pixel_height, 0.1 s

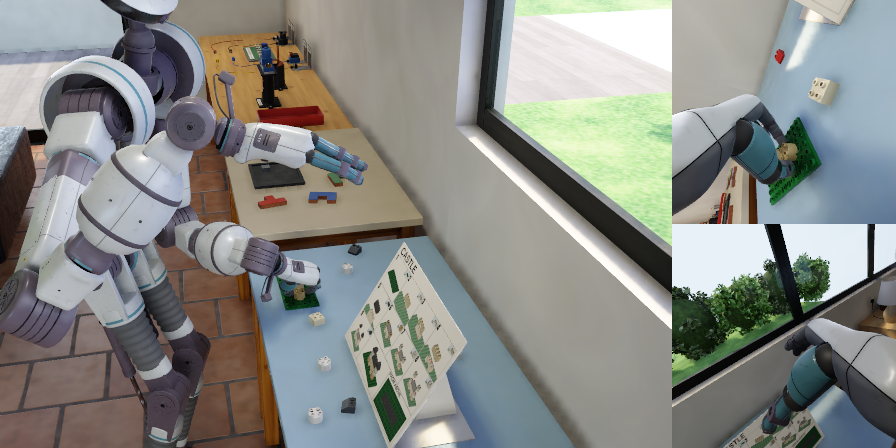R -19 505 1207, 57 60 55, 76 -14 -63, 119, tips 21 -14 152, 30 130 154, 6 130 155. L -105 1106 1729, -12 82 57, -97 3 -24, 16, tips 19 -32 153, 23 -82 154, 9 -55 78. Base. Camera 1135, 0 46 89, 100 0 0

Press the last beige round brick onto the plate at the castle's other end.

R325164630t500500500 L298287040500500500511t501509500i498490501m500500506
